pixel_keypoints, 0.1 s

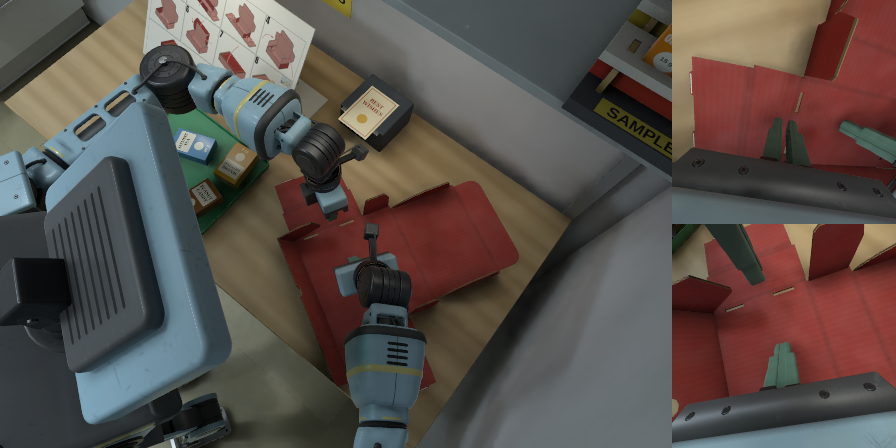R 37 78 1029, -20 -14 97, 95 -27 16, 0. L -12 -24 1048, 8 49 87, 38 79 -48, 7. Base. Camera 1003, 3 -37 -93

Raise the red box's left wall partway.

R532579512511561510521557510 L481399518490466511481432524 B500500500
